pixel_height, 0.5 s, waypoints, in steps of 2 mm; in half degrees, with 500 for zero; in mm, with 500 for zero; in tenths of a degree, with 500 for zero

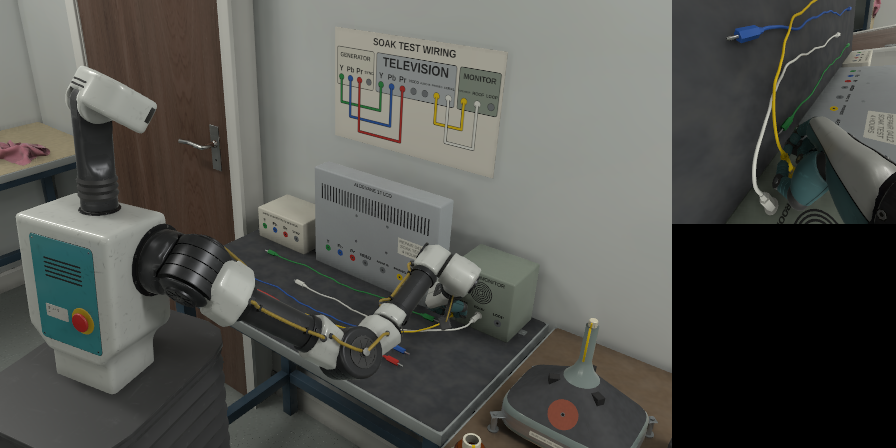R 288 886 1293, 56 75 36, -75 27 60, 0, tips 19 37 105, 19 57 108, 7 45 63, -10 44 55, -22 42 50. Base. Camera 1703, 0 44 90, 100 0 0

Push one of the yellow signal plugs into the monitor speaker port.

R455314409505498497507t500495500i499506500m500499503r500498503l500499503 B500500500
